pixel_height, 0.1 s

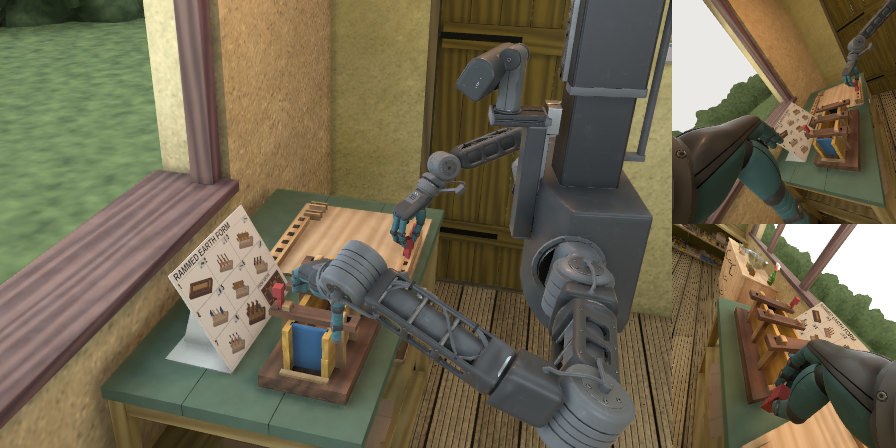R 197 904 1643, -6 100 -2, -86 -6 -51, 17, tips 15 30 124, 23 61 126, 6 62 126, -10 42 56. L -19 671 974, -10 97 24, 38 26 -89, 96, tips 15 12 123, 21 -106 124, 4 -106 125, -13 -107 122. Base. Camera 1104, 0 46 89, 100 0 0

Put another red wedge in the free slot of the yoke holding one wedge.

R403242212500467500485t501516495i499491497m499492497r500500501 L322309433 B500500500
